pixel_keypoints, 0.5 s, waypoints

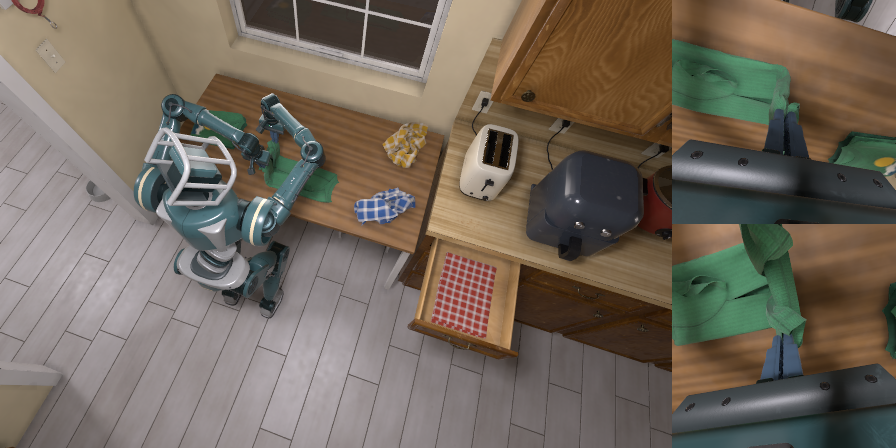R -275 -381 1630, -5 50 86, -95 -30 12, 2. L -321 -258 1572, 5 24 97, -95 -29 12, 4. Base. Camera 2278, 2 -42 -91

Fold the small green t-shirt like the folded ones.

R445340477448371479446370478 L428391476431406478439411478 B500500500
